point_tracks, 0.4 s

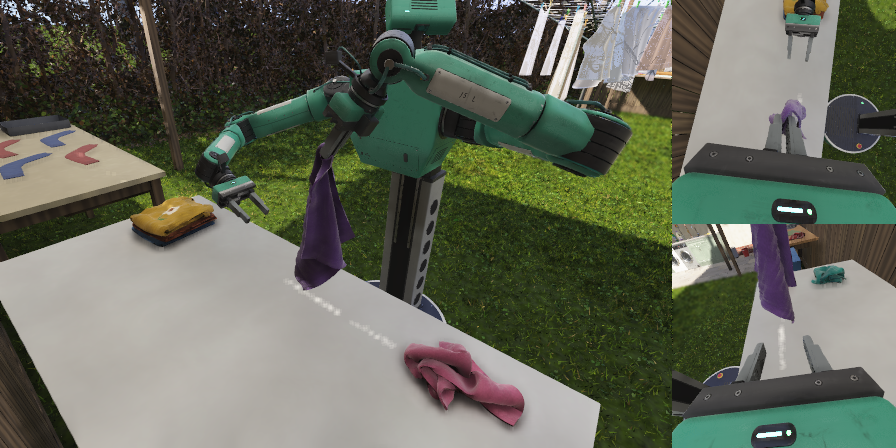R -219 -28 947, 70 66 -29, -63 37 -68, 55. L -14 -146 695, -51 61 61, 62 -23 75, 7. Base. Camera 1461, 3 -87 -49
0: (227.9, 185.2, 0.982)
1: (265.2, 208.0, 0.973)
2: (243.4, 217.7, 0.922)
10: (361.2, 100.6, 0.622)
11: (332.3, 149.6, 0.705)
12: (323.6, 150.6, 0.685)
base: (0.000, 0.000, 0.000)

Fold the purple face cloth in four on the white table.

0: (227.9, 185.2, 0.982)
1: (265.3, 208.0, 0.973)
2: (243.5, 217.7, 0.922)
10: (361.2, 100.5, 0.622)
11: (332.3, 149.6, 0.705)
12: (323.5, 150.5, 0.685)
